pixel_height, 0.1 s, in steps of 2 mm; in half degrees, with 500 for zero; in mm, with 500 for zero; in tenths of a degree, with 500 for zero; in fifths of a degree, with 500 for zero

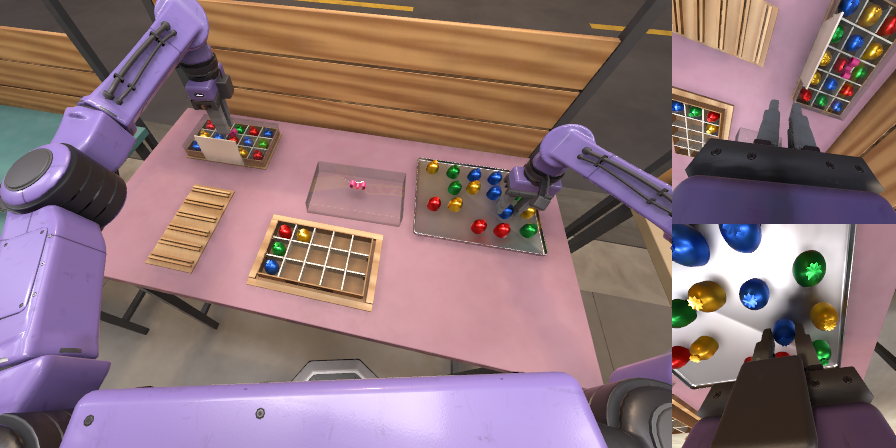R 443 579 409, 0 100 0, 98 0 -22, 31. L -264 429 544, 0 100 0, 4 0 100, 17. Base. Head -2 58. Camera 1461, 0 85 53, 100 0 0

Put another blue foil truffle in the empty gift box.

R509206444500500500494 L223124516 B500500500
